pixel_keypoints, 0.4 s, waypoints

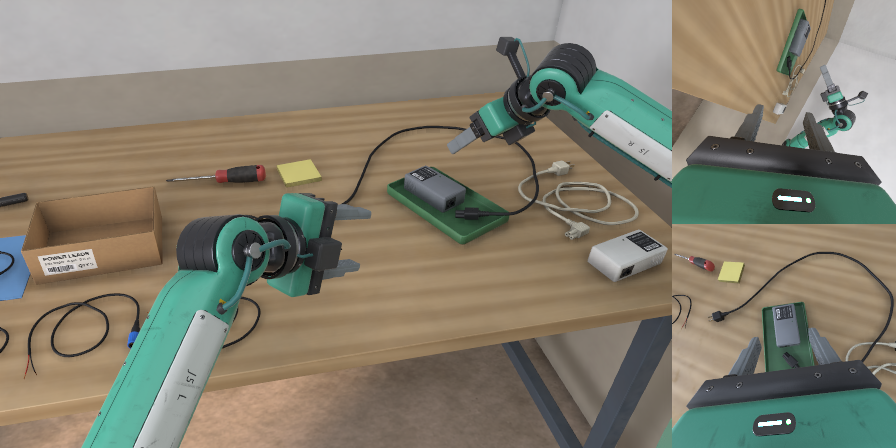R 233 -147 958, -39 28 88, 79 -38 48, 71. L 23 20 717, 66 -3 75, 20 -96 -22, 60. Camera 1417, -1 -80 -60

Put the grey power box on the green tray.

R687310483619374484656350485 L451530500524477500511564501
